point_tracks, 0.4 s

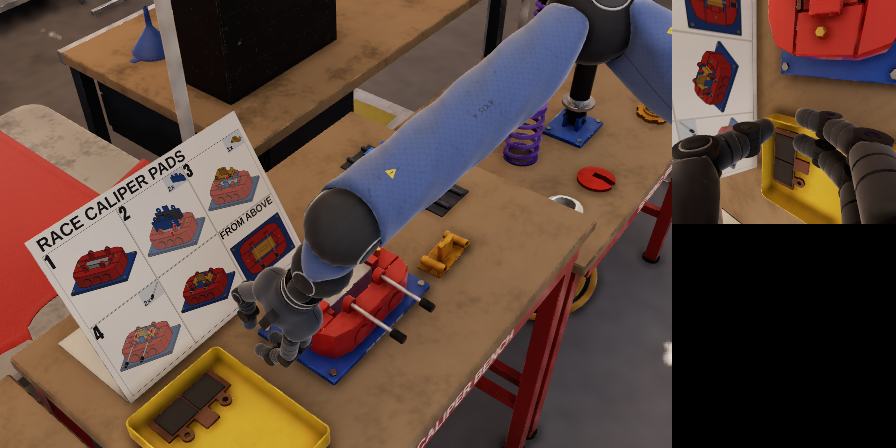R -114 163 1138, -37 42 83, 67 74 -7, 20, tips 0 -22 176, 15 21 178, -15 21 178. Base. Camera 1000, -2 -73 -68
0: (284.5, 304.4, 1.039)
1: (250.8, 320.6, 1.140)
2: (268.5, 340.5, 1.137)
3: (0.000, -0.022, 0.176)
4: (0.015, 0.021, 0.178)
5: (-0.015, 0.021, 0.178)
base: (0.000, 0.000, 0.000)

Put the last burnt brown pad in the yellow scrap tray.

0: (312.4, 231.4, 1.105)
1: (294.6, 271.2, 1.203)
2: (313.7, 286.1, 1.190)
3: (0.000, -0.021, 0.176)
